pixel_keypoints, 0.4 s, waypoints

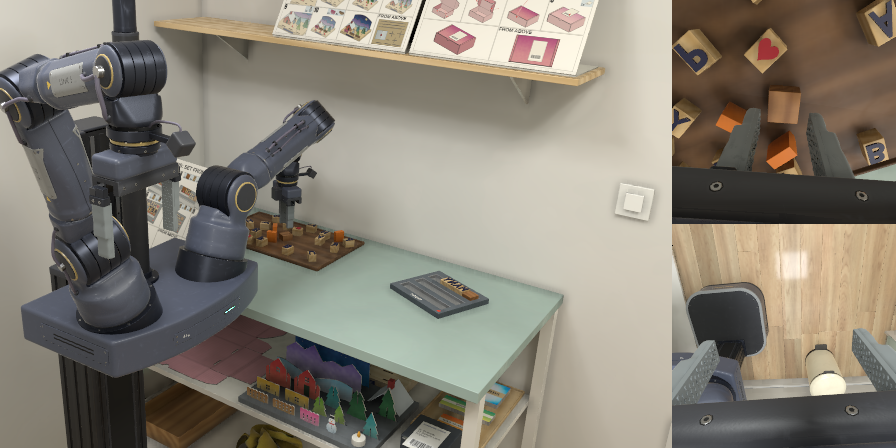R -266 14 1017, -5 93 36, -51 29 -81, 110. L -153 -8 2302, -4 93 36, 48 33 -81, 38. Base. Camera 892, 5 -93 -36

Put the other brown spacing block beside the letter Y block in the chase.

L450451504 B500500500
